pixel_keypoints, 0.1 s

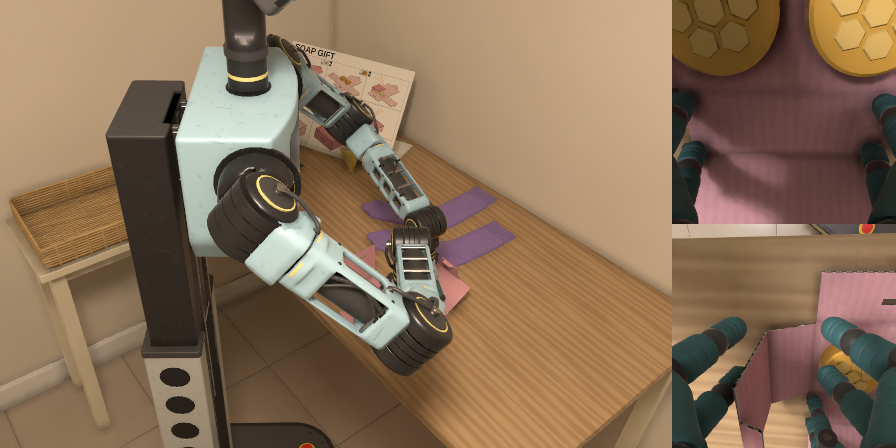R 142 220 1310, 2 83 56, -60 -44 67, 46, tips 19 -31 132, 19 31 131, -19 31 131, -19 -31 131. L 178 176 1457, -2 79 61, -61 -49 62, 110, tips 19 63 131, 19 -63 131, -19 -63 131, -19 63 132. Base. Camera 1032, 3 -79 -61

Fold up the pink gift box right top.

R580576470585658476562626477t500500500i500501500m500500500r500500500 L583545497558584495595629498t500500501i500501502m500501501r500499501 B500500500
